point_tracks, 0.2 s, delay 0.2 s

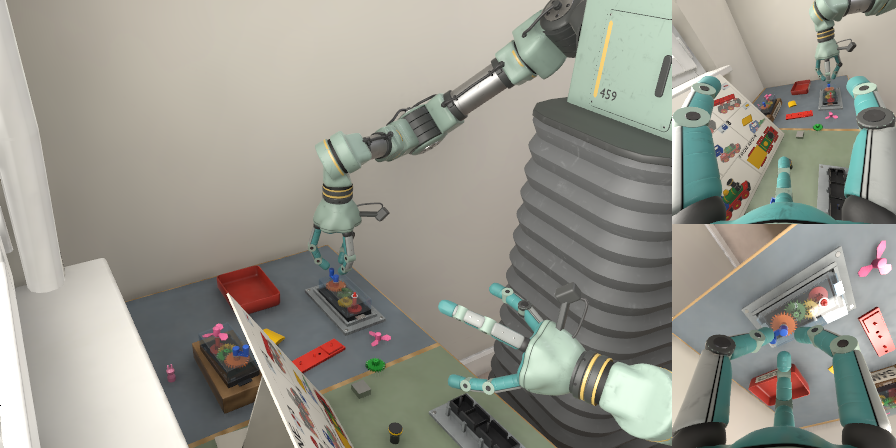R 1 81 1196, -1 88 47, -50 40 -77, 28, tips 0 -22 146, 19 11 146, -19 11 146. L 182 141 787, -75 -26 61, 64 -54 55, 142, tips 0 82 147, 71 -41 147, -71 -41 147. Base. Camera 723, 1 -88 -47
0: (336.4, 210.4, 1.140)
1: (341.3, 257.0, 1.214)
2: (329.9, 267.5, 1.177)
3: (0.000, -0.022, 0.146)
4: (0.019, 0.011, 0.146)
5: (-0.019, 0.011, 0.146)
10: (554.6, 361.6, 0.713)
11: (496.9, 290.1, 0.831)
12: (436.1, 366.5, 0.742)
13: (0.000, 0.082, 0.147)
14: (0.071, -0.041, 0.147)
15: (-0.071, -0.041, 0.147)
base: (0.000, 0.000, 0.000)

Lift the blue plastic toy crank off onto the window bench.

0: (335.8, 214.9, 1.145)
1: (340.7, 260.9, 1.220)
2: (329.5, 271.5, 1.183)
5: (-0.018, 0.011, 0.146)
10: (554.7, 362.0, 0.713)
11: (497.0, 290.4, 0.831)
12: (436.2, 366.9, 0.742)
